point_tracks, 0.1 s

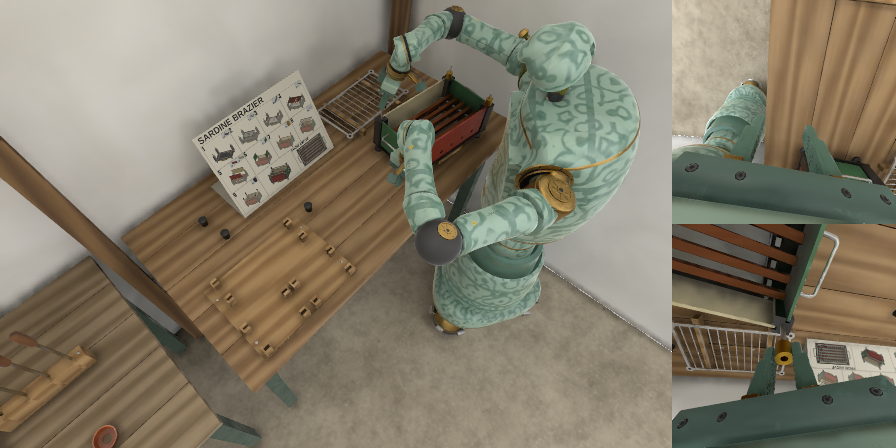R 152 -390 1281, -21 43 88, -37 80 -48, 21. L 197 -98 1127, 3 52 85, -62 -66 43, 51. Base. Camera 1912, -4 -52 -85
0: (395.2, 72.6, 1.176)
1: (384.6, 97.0, 1.291)
2: (380.5, 105.2, 1.272)
10: (410.4, 160.2, 1.025)
11: (396.4, 180.5, 1.142)
12: (413.7, 196.1, 1.112)
base: (0.000, 0.000, 0.000)

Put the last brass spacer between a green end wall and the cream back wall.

0: (394.4, 74.2, 1.181)
1: (382.8, 100.4, 1.291)
2: (380.8, 104.4, 1.282)
10: (410.4, 160.1, 1.025)
11: (396.5, 180.4, 1.142)
12: (413.8, 196.0, 1.112)
